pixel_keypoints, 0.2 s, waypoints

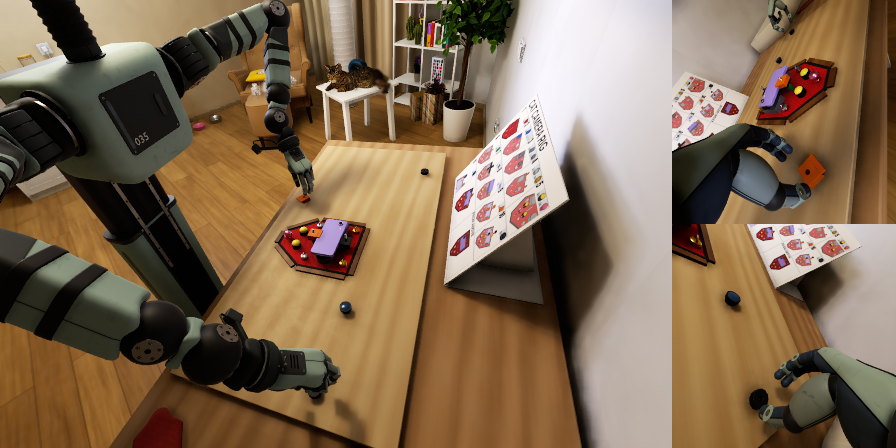R -40 260 519, 11 74 67, 98 -21 7, 33, tips 12 16 105, 20 62 105, 6 63 106, -8 34 55. L -101 -110 941, 11 74 67, -60 -48 64, 38, tips 12 -14 104, 20 -65 105, 6 -65 106, -8 -34 56. Base. Camera 590, -11 -74 -66

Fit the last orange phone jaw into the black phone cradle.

R464692526460746523493734523t500500500i500500500m500499500r500500500 L460401514462445515474459510t500501500i500500500m500500500r500500500 B500500500
